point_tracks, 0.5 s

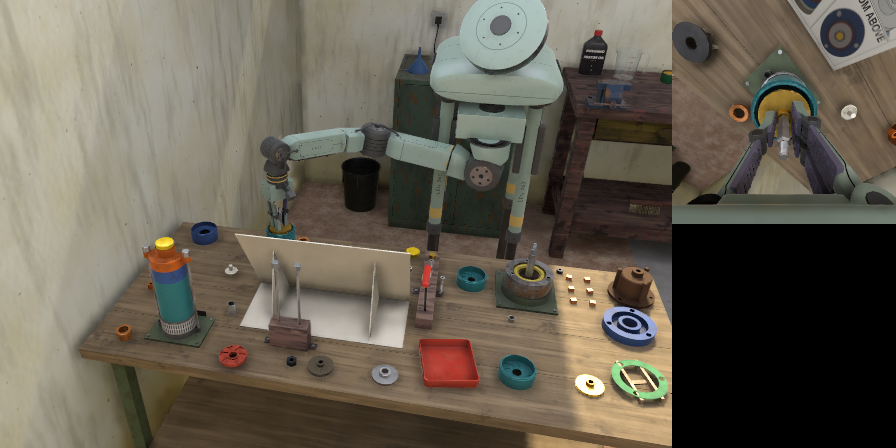R -176 -8 1862, 1 85 53, -80 33 -51, 19. Base. Camera 1142, 0 -85 -53
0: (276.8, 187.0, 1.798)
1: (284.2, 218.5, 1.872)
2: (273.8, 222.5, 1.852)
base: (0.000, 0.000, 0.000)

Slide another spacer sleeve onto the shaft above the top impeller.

0: (276.8, 187.0, 1.798)
1: (285.8, 217.9, 1.875)
2: (272.1, 223.1, 1.849)
